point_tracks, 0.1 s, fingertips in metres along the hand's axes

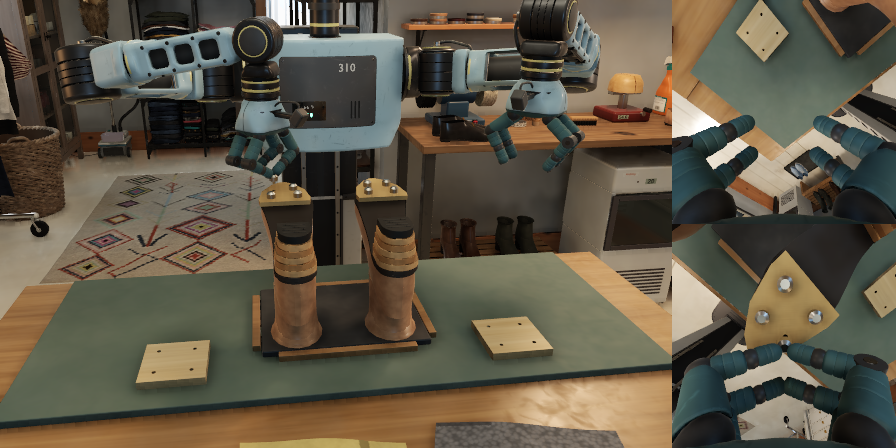R -117 -74 965, 0 93 38, -61 30 -74, 4, tips 19 -9 109, 19 11 109, -19 6 107, -19 -5 107. L 305 -94 923, 0 93 37, -79 -23 56, 54, tips 19 35 118, 19 -35 118, -19 -35 118, -19 35 118. Base. Camera 1383, 0 -93 -37
0: (260.6, 105.5, 0.920)
1: (269.0, 176.6, 0.974)
2: (259.0, 180.1, 0.957)
3 thumb: (0.019, -0.009, 0.109)
4 index: (0.019, 0.011, 0.109)
5 middle: (-0.019, 0.006, 0.107)
6 ring: (-0.019, -0.005, 0.107)
10: (538.0, 86.4, 0.878)
11: (505.5, 159.6, 0.944)
12: (551.4, 167.6, 0.902)
13 thumb: (0.019, 0.035, 0.118)
14 index: (0.019, -0.035, 0.118)
15 middle: (-0.019, -0.035, 0.118)
16 ring: (-0.019, 0.035, 0.118)
base: (0.000, 0.000, 0.000)

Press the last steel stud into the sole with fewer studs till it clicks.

0: (260.5, 111.5, 0.923)
1: (268.2, 182.3, 0.976)
2: (259.8, 185.3, 0.961)
3 thumb: (0.019, -0.004, 0.105)
4 index: (0.019, 0.002, 0.103)
5 middle: (-0.019, 0.001, 0.103)
6 ring: (-0.019, 0.000, 0.103)
10: (538.0, 86.5, 0.878)
11: (505.4, 159.6, 0.944)
12: (551.5, 167.7, 0.902)
